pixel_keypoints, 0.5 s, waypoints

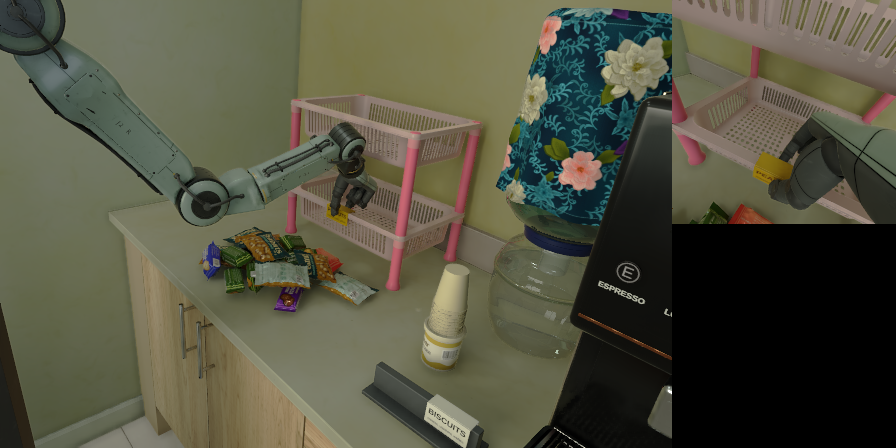R 18 -42 1292, -34 76 55, 70 -19 69, 17, tips 20 29 149, 21 78 151, 8 54 76, -13 51 67. Base. Camera 632, 8 -91 -40

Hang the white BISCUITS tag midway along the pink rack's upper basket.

R516403473491463467507457482t500483500i498520499m500500511r500497511 B500500500
